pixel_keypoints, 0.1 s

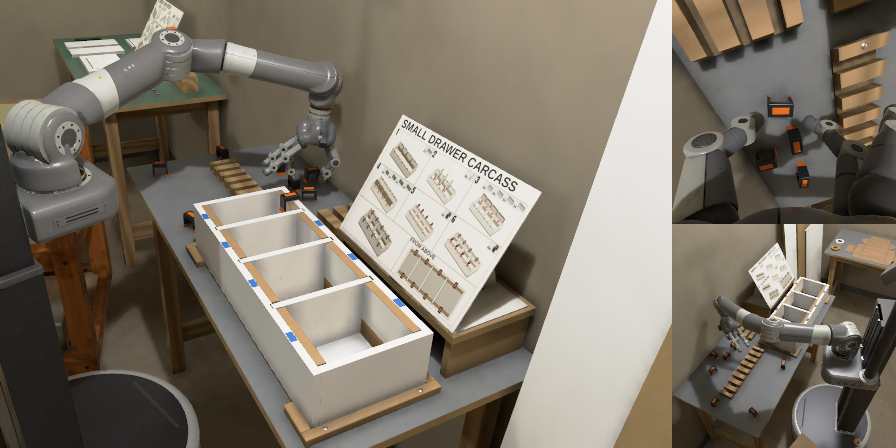R -76 -141 1730, -17 86 48, -97 -7 -21, 53, tips 0 -39 175, 30 125 157, 0 37 178, -30 125 157. Base. Camera 835, 5 -86 -50

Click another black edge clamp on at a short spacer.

R479378507483437506461435508t500501500i500501500m500498500r500501500 B500500500
